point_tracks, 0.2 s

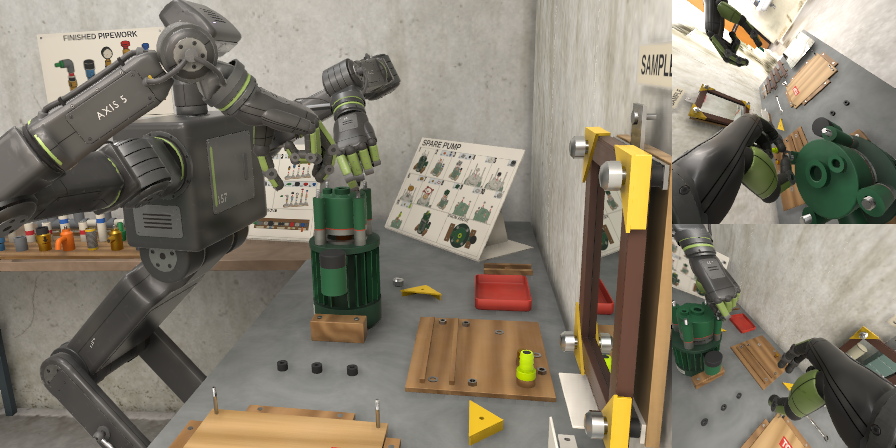R -53 -67 836, 15 87 47, 95 -25 17, 43, tips 15 18 124, 24 75 125, 6 76 126, -10 40 66, -21 39 60. L 41 -60 1085, 28 94 21, 12 -25 96, 3, tips 18 -33 107, 19 -58 108, 6 -45 64, -10 -42 57, -21 -41 52. Base. Camera 487, -5 -97 -25
0: (280.5, 90.6, 0.780)
1: (275.0, 180.3, 0.831)
2: (318.4, 169.5, 0.842)
3: (0.015, 0.018, 0.124)
4: (0.024, 0.075, 0.125)
5: (0.006, 0.076, 0.126)
6: (-0.010, 0.040, 0.066)
7: (-0.021, 0.039, 0.060)
10: (339.2, 125.1, 1.060)
11: (358.5, 188.4, 1.096)
12: (357.4, 191.0, 1.074)
13: (0.018, -0.033, 0.107)
14: (0.019, -0.058, 0.108)
15: (0.006, -0.045, 0.064)
16: (-0.010, -0.042, 0.057)
17: (-0.021, -0.041, 0.052)
base: (0.000, 0.000, 0.000)

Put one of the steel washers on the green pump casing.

0: (280.4, 90.6, 0.780)
1: (275.0, 180.3, 0.831)
2: (318.3, 169.5, 0.842)
10: (340.0, 125.6, 1.060)
11: (359.3, 189.1, 1.095)
12: (358.3, 191.4, 1.075)
13: (0.018, -0.036, 0.105)
14: (0.019, -0.055, 0.106)
16: (-0.010, -0.041, 0.058)
